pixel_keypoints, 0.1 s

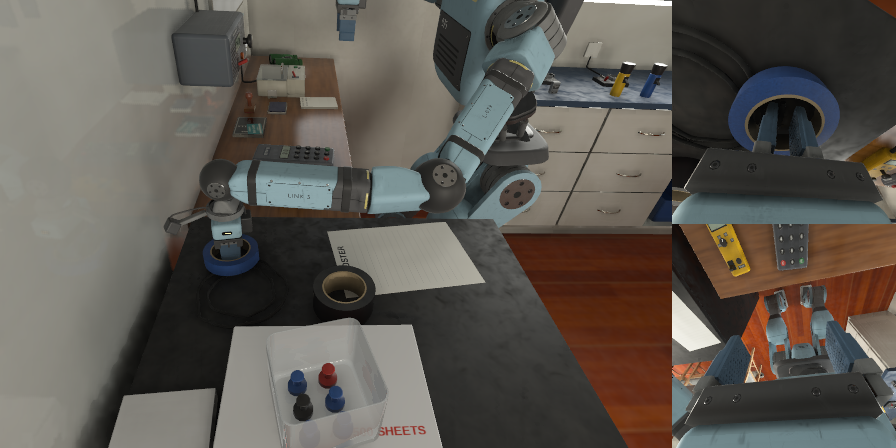R 25 -511 1101, -5 79 61, -5 -61 79, 94. L -219 58 865, -5 80 60, -23 -60 77, 18. Camera 604, 5 -79 -61

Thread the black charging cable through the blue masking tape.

R511139500 L388470502
